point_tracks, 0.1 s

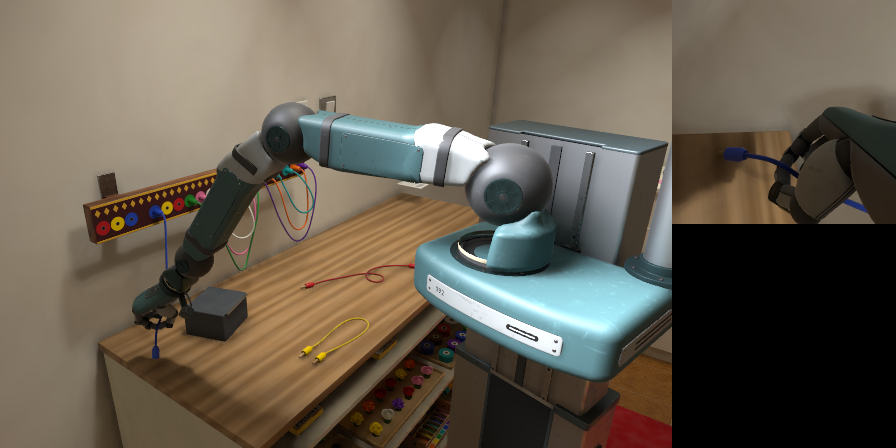R -397 234 1116, -1 75 66, -100 -1 0, 0, tips 17 41 107, 19 51 108, 7 45 63. Base. Camera 1506, 0 -93 -37
0: (145.1, 292.1, 1.037)
1: (162.8, 327.3, 1.116)
2: (153.9, 327.2, 1.116)
3: (0.017, 0.041, 0.107)
4: (0.019, 0.051, 0.108)
5: (0.007, 0.045, 0.063)
base: (0.000, 0.000, 0.000)

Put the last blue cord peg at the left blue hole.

0: (149.7, 291.7, 1.053)
1: (166.7, 327.1, 1.131)
2: (157.9, 326.8, 1.132)
3: (0.019, 0.051, 0.102)
4: (0.021, 0.042, 0.102)
